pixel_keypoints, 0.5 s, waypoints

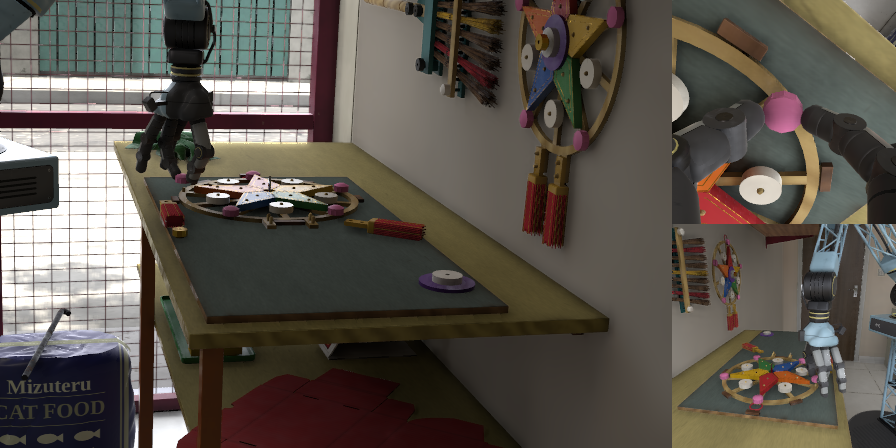R -298 -105 2193, -6 97 25, -73 -21 65, 26, tips 0 -26 176, 30 94 176, 0 23 177, -30 94 176. Base. Camera 517, 5 -97 -25

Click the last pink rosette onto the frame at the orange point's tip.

R348336503353429504343425499t500505499i500501500m500493498r500501500 B500500500
